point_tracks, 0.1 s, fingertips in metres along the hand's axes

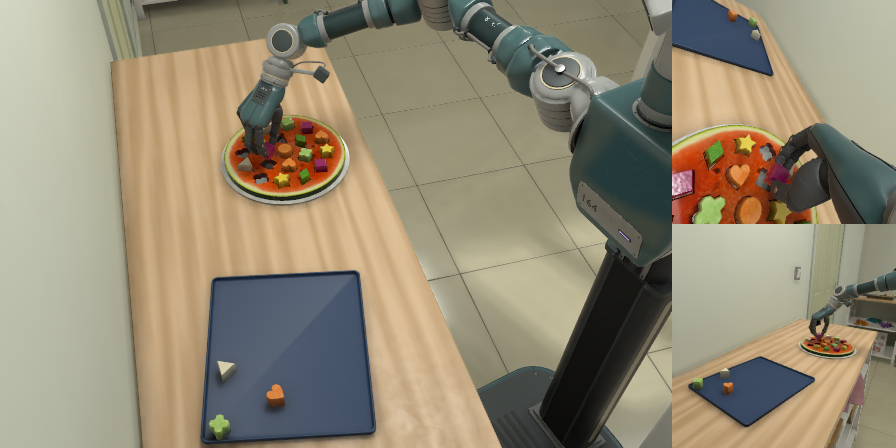R -147 -167 1497, 0 68 74, -59 60 -54, 19, tips 14 29 124, 23 63 125, 6 63 126, -10 43 56, -22 42 51. Base. Camera 1067, 0 -67 -74
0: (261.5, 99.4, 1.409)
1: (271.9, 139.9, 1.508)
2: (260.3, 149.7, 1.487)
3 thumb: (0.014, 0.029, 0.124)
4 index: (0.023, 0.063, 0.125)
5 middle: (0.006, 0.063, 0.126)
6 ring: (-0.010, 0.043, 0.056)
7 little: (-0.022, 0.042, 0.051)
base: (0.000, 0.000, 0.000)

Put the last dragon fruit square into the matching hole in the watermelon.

0: (261.3, 100.7, 1.411)
1: (269.6, 142.9, 1.506)
2: (262.4, 149.0, 1.493)
3 thumb: (0.014, 0.039, 0.122)
4 index: (0.022, 0.059, 0.124)
5 middle: (0.006, 0.058, 0.124)
6 ring: (-0.010, 0.043, 0.055)
7 little: (-0.021, 0.042, 0.051)
